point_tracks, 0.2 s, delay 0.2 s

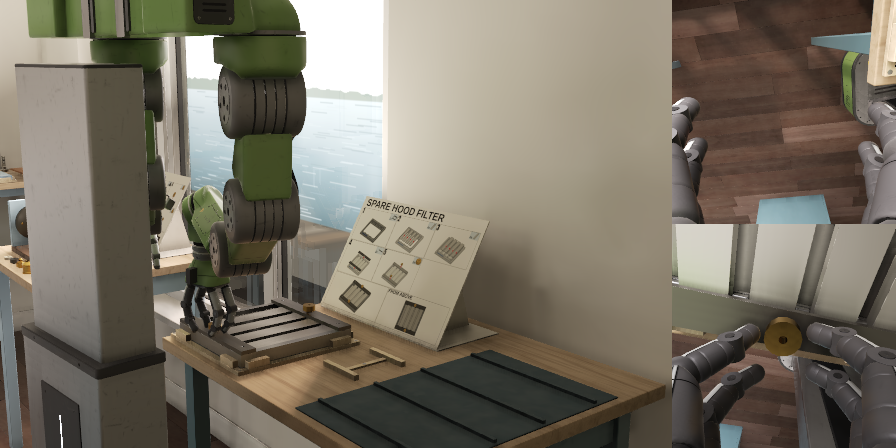R -266 214 1794, 0 98 20, 77 13 -63, 36, tips 19 -26 147, 18 26 147, -18 25 146, -18 -25 146. L -462 80 2015, 1 98 20, 47 17 -86, 126, tips 18 74 147, 18 -74 147, -18 -74 147, -18 74 147. Base. Camera 626, 0 -98 -20
0: (206.5, 269.7, 1.770)
1: (199.5, 322.4, 1.811)
2: (217.5, 327.8, 1.776)
3: (0.019, -0.026, 0.147)
4: (0.018, 0.026, 0.147)
5: (-0.018, 0.025, 0.146)
6: (-0.018, -0.025, 0.146)
10: (136.3, 206.9, 1.991)
11: (147.7, 263.6, 1.951)
12: (130.8, 250.7, 2.078)
13: (0.018, 0.074, 0.147)
14: (0.018, -0.074, 0.147)
15: (-0.018, -0.074, 0.147)
16: (-0.018, 0.074, 0.147)
base: (0.000, 0.000, 0.000)

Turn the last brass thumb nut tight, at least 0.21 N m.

0: (213.9, 269.9, 1.766)
1: (202.2, 326.5, 1.784)
2: (229.0, 324.4, 1.797)
3: (0.019, -0.027, 0.147)
10: (136.4, 206.9, 1.991)
11: (147.7, 263.6, 1.952)
12: (130.8, 250.6, 2.078)
